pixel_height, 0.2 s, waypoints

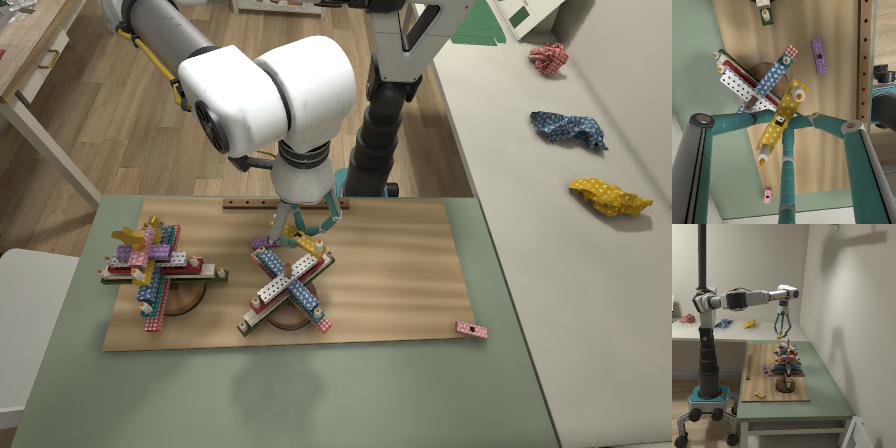R -13 502 277, -1 100 -1, 58 1 81, 12, tips 0 -19 198, 5 8 196, -3 8 197. Base. Camera 740, 8 85 51, 100 -9 0

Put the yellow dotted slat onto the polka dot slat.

R289255245498519501525t500532488i470477481m531476480 B500500500
